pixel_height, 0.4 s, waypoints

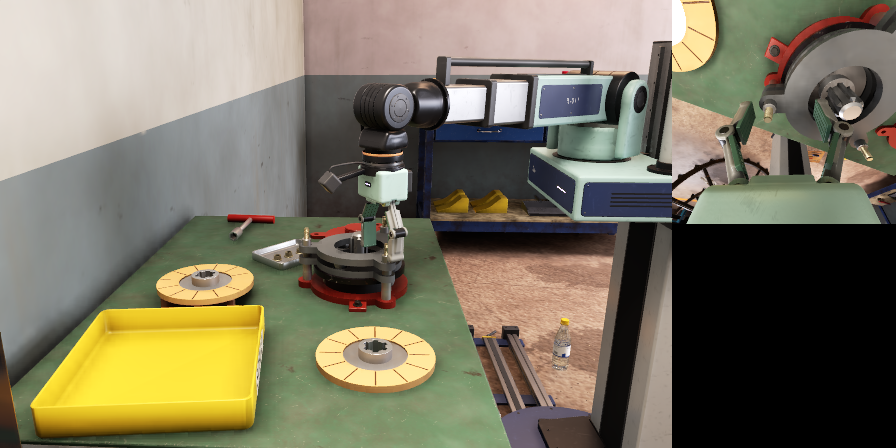R 73 307 899, 1 100 0, -45 0 89, 72. Base. Camera 401, 0 28 96, 100 0 0

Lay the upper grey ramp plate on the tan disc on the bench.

R380257077500500500500 B500500500
